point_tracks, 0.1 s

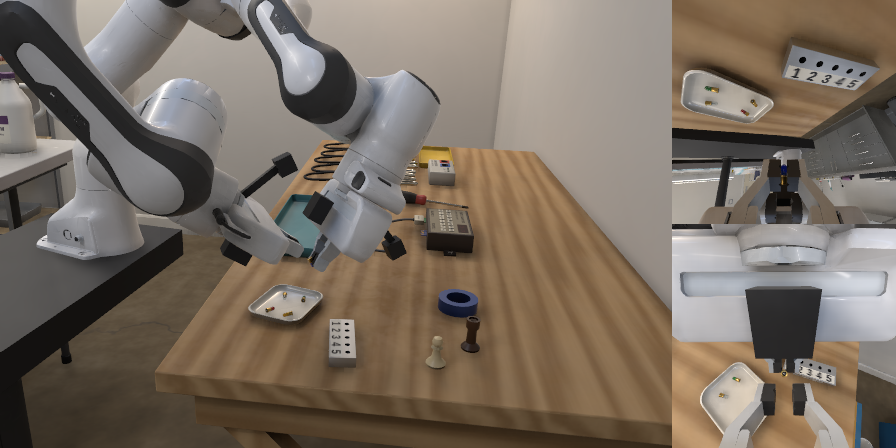R -62 29 834, 81 45 37, 28 25 -93, 14. L -23 50 851, -51 86 8, 28 25 -93, 5. Camera 443, 3 -94 -34
0: (213.7, 204.0, 0.789)
1: (287.6, 240.6, 0.850)
2: (292.8, 247.7, 0.818)
10: (361.6, 185.4, 0.842)
11: (320.9, 261.1, 0.840)
12: (316.3, 255.7, 0.863)

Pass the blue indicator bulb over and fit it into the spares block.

0: (218.3, 206.6, 0.792)
1: (291.6, 243.0, 0.852)
2: (297.0, 250.1, 0.820)
10: (361.7, 185.4, 0.842)
11: (320.8, 261.1, 0.840)
12: (316.4, 255.8, 0.863)
